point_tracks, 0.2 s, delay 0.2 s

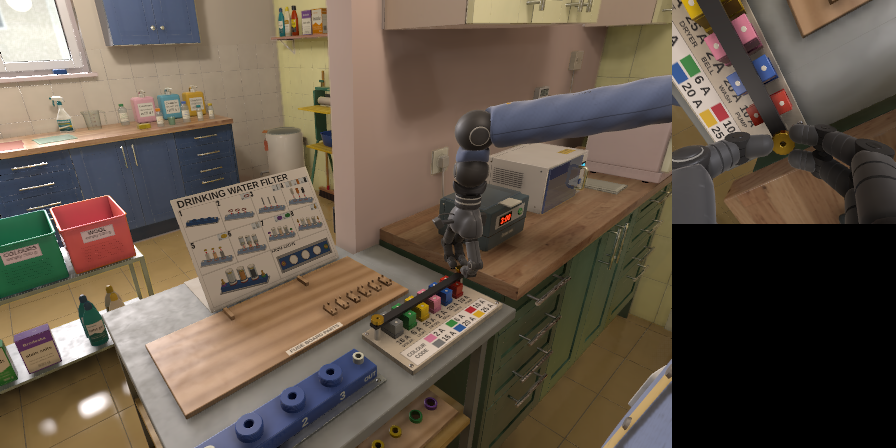R 323 117 1035, 4 91 41, -16 -40 90, 16, tips 0 -23 159, 15 15 160, -15 16 161. Base. Camera 596, -4 -91 -41
0: (464.1, 226.1, 0.986)
1: (462.9, 271.7, 1.019)
2: (456.7, 264.8, 1.051)
3: (0.000, -0.023, 0.159)
4: (0.015, 0.015, 0.160)
5: (-0.015, 0.016, 0.161)
base: (0.000, 0.000, 0.000)

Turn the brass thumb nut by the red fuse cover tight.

0: (464.7, 226.8, 0.986)
1: (468.4, 272.0, 1.020)
2: (452.5, 265.9, 1.050)
3: (0.000, -0.026, 0.159)
4: (0.015, 0.020, 0.160)
5: (-0.015, 0.021, 0.160)
